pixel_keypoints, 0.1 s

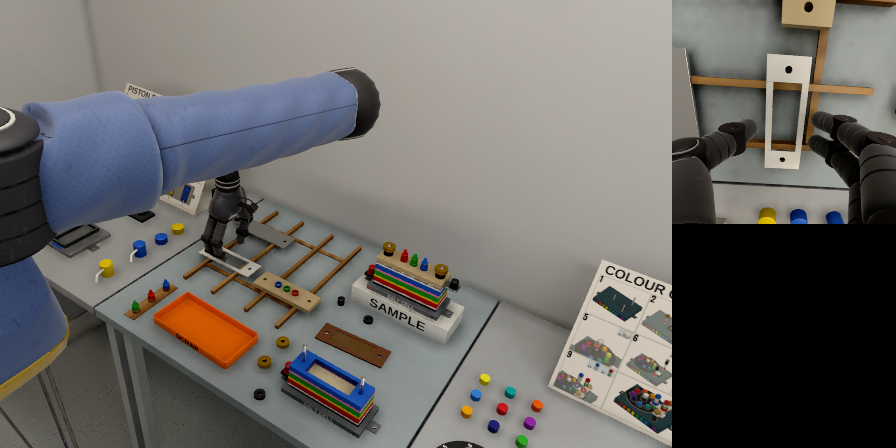R -279 55 1460, -8 82 56, -53 44 -72, 59, tips 0 -42 176, 15 40 178, -15 40 178. Base. Camera 948, 7 -82 -56

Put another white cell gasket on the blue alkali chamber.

R392474502404521503382543499t500500500i500500500m500500500 B500500500
